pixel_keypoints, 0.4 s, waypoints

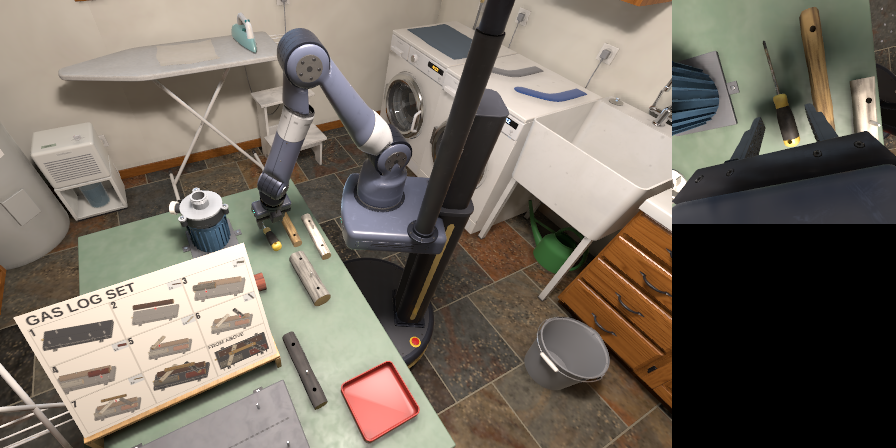R -214 -9 1162, -20 45 87, 86 -34 37, 60. Base. Camera 1724, 5 -68 -74

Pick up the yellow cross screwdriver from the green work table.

R436475503425508505445496501 B500500500
